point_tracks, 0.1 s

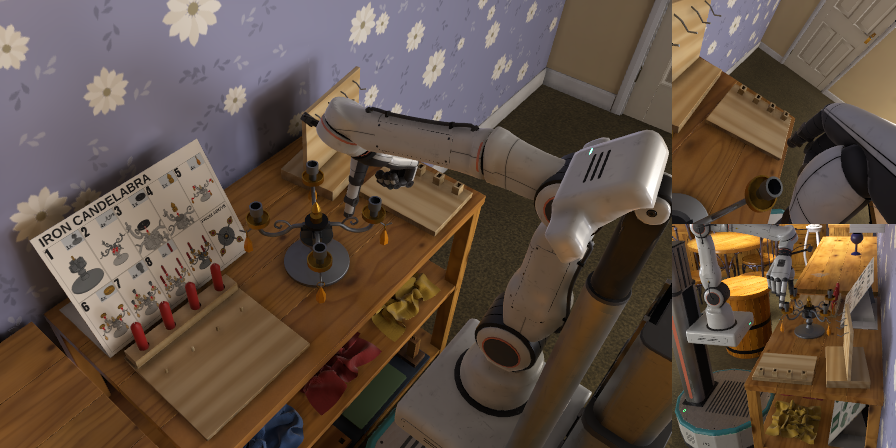R 87 -70 1358, -4 70 71, 71 -48 51, 98, tips 21 -15 175, 22 146 177, 9 61 107, -14 57 94, -30 55 84. Base. Camera 1154, 1 -69 -72
0: (379.2, 147.9, 1.273)
1: (356.0, 203.6, 1.328)
2: (392.2, 179.1, 1.388)
3: (0.021, -0.015, 0.175)
4: (0.022, 0.146, 0.177)
5: (0.009, 0.061, 0.107)
6: (-0.014, 0.057, 0.094)
7: (-0.030, 0.055, 0.084)
base: (0.000, 0.000, 0.000)

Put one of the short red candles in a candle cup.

0: (377.4, 142.8, 1.261)
1: (357.0, 197.6, 1.320)
2: (387.9, 176.2, 1.373)
3: (0.021, 0.000, 0.176)
4: (0.022, 0.138, 0.178)
5: (0.009, 0.062, 0.106)
